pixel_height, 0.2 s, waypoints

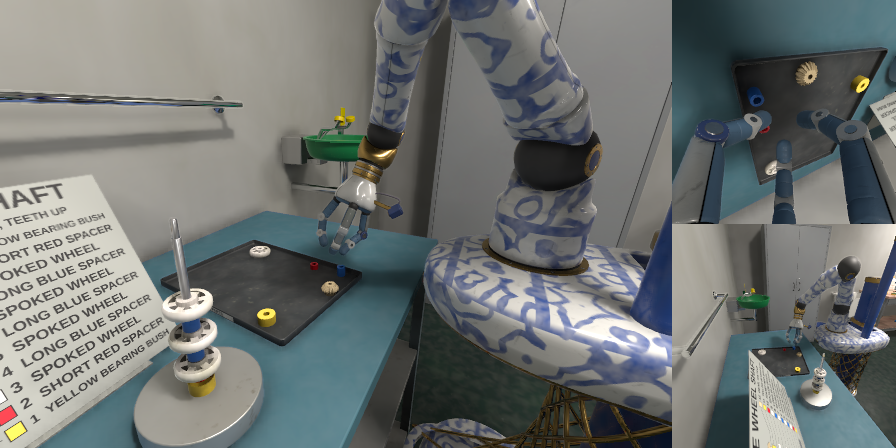R 0 261 600, -40 89 -22, -80 -45 -40, 32, tips 0 -24 146, 21 12 147, -21 12 146. Base. Camera 338, 0 34 94, 100 -1 0

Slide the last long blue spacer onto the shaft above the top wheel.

R335252058500500500501t500500501i500500500m500500500 B500500500
